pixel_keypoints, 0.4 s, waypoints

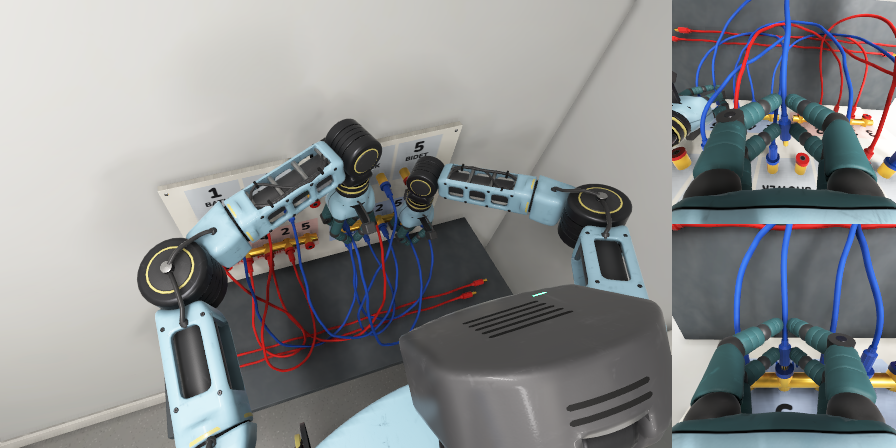R 186 28 993, -1 57 82, -95 25 -19, 2, tips 19 -8 130, 19 10 130, -19 13 130, -19 -11 130. L 25 11 768, 0 57 82, -94 29 -20, 2, tips 19 9 131, 19 -10 132, -19 -10 130, -19 13 130. Base. Camera 970, 1 -58 -82

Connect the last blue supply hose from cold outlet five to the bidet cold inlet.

R575463517570504515565506516t500532477i500455460m500457465r500542464 L514450497508509499516507497t500475485i500537475m500530481r500469481 B500500500
